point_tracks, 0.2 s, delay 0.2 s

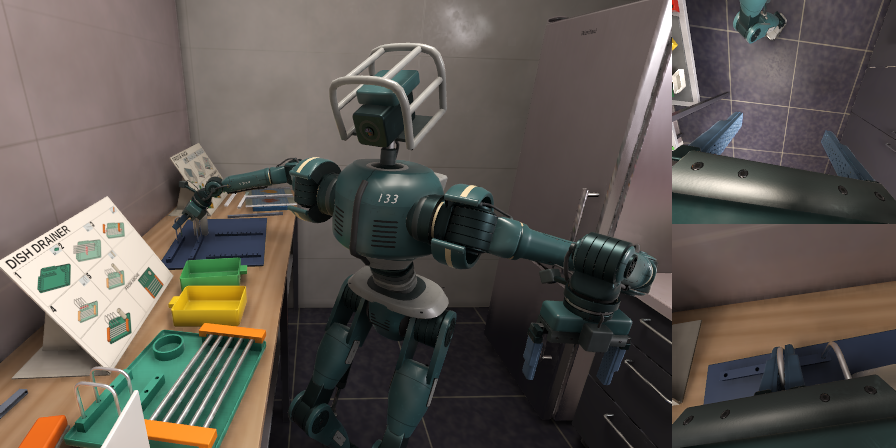R -586 5 1377, -72 67 17, -15 -39 91, 5. L 376 242 610, -3 93 36, 100 5 -4, 110. Base. Camera 604, 3 -93 -35
0: (197.5, 202.3, 1.357)
1: (175.0, 225.7, 1.365)
2: (176.6, 223.0, 1.388)
10: (585.6, 308.9, 0.567)
11: (606.6, 374.2, 0.607)
12: (525.0, 368.8, 0.613)
base: (0.000, 0.000, 0.000)

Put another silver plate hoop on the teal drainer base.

0: (194.7, 188.6, 1.302)
1: (171.6, 212.8, 1.314)
2: (173.1, 210.7, 1.332)
10: (585.8, 309.1, 0.567)
11: (606.8, 374.4, 0.607)
12: (525.2, 369.0, 0.613)
